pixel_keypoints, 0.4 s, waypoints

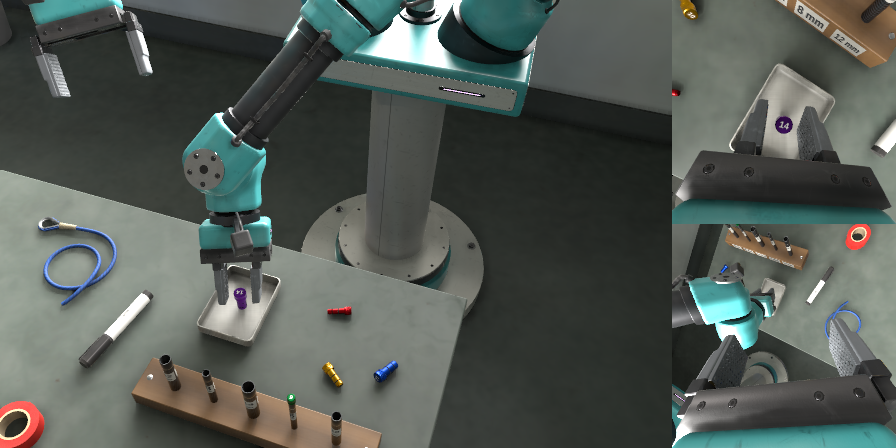R -286 -180 780, 26 94 20, -96 28 -5, 94. L -136 97 908, 3 98 20, -100 4 -3, 36. Camera 788, 0 -66 -75

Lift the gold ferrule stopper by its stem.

R232136500 L401450458389583457430578459
